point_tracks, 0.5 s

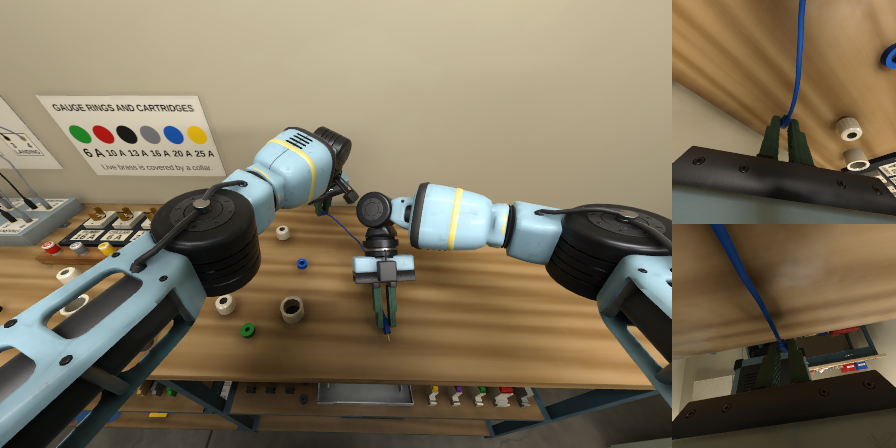R 94 182 437, 5 99 -9, 100 -5 5, 12. L -40 -40 651, -13 57 81, -86 35 -38, 12. Base. Head 0 42. Camera 472, 0 -74 -67
0: (380.2, 255.1, 0.447)
1: (376.1, 319.3, 0.436)
2: (393.0, 318.2, 0.437)
10: (324.9, 178.2, 0.554)
11: (315.7, 210.8, 0.645)
12: (325.8, 207.1, 0.657)
base: (0.000, 0.000, 0.000)
head: (0.001, 0.732)

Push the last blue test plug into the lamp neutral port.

0: (381.1, 250.3, 0.436)
1: (379.6, 315.2, 0.428)
2: (390.3, 314.5, 0.430)
10: (324.4, 172.1, 0.538)
11: (317.9, 206.4, 0.631)
12: (324.2, 203.8, 0.639)
head: (0.000, 0.732)
